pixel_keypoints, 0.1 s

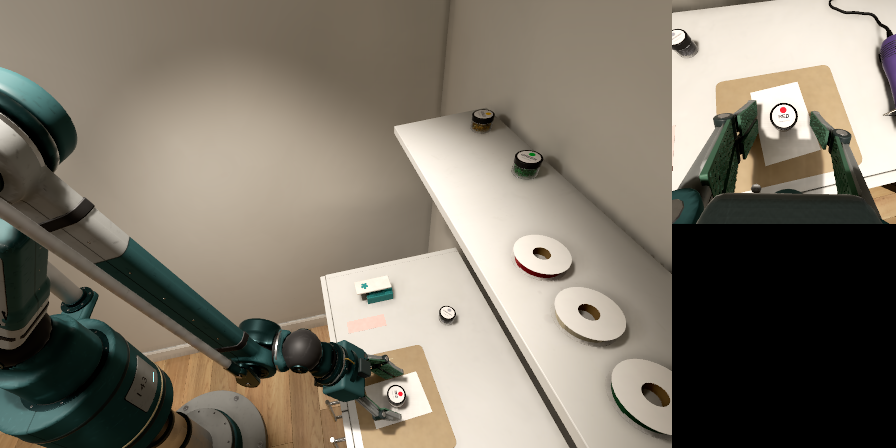R 139 427 854, 69 54 48, -5 71 -71, 90. Camera 963, -13 -71 -69

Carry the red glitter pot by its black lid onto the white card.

R521725488550712493553786485
